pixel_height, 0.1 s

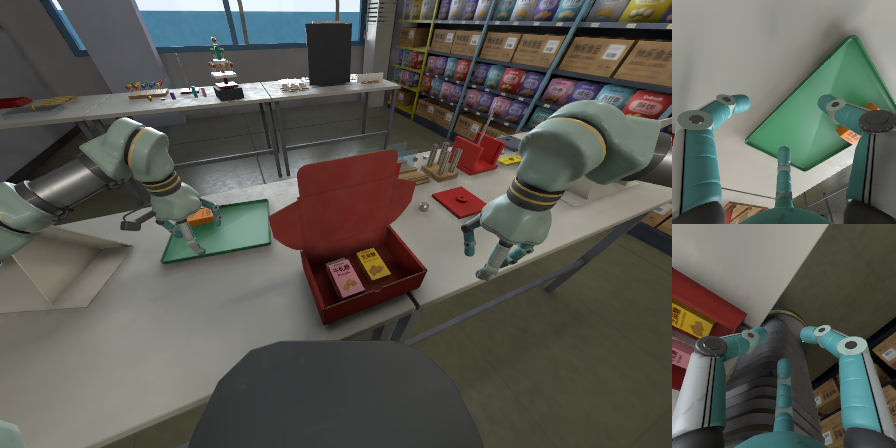R 291 353 273, 0 100 -1, 46 -1 -89, 44, tips 0 -30 146, 26 15 147, -25 15 147. L -346 402 395, -1 100 8, -100 -2 6, 85, tips 0 51 146, 44 -25 146, -44 -25 146. Base. Head 0 42. Camera 508, 0 68 73, 100 0 0

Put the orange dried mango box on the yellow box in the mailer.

R483261155500500500501t500500500i500500500m500500500 L193221103507484500501t500500500i500500500m500500500 B500500500
